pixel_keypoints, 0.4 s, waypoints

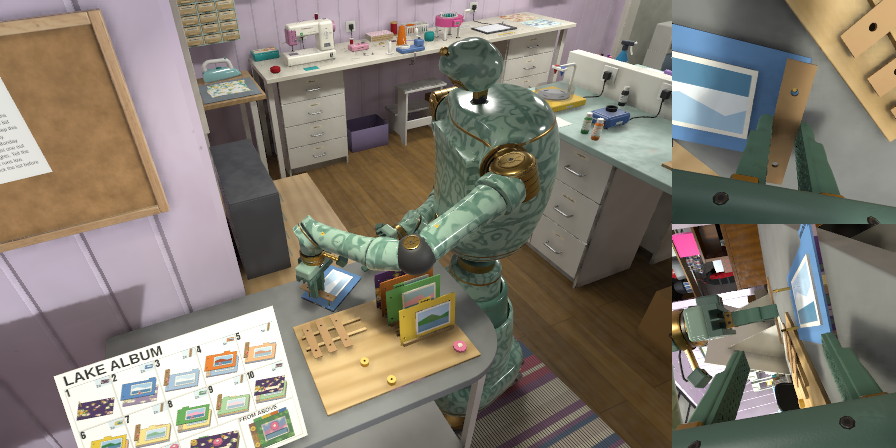R 87 110 1337, -78 53 -33, 17 69 71, 64. L -52 190 1255, 7 80 59, -54 53 -65, 21. Base. Camera 936, -7 -81 -59

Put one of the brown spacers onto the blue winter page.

L477553503479603509483597498 B500500500
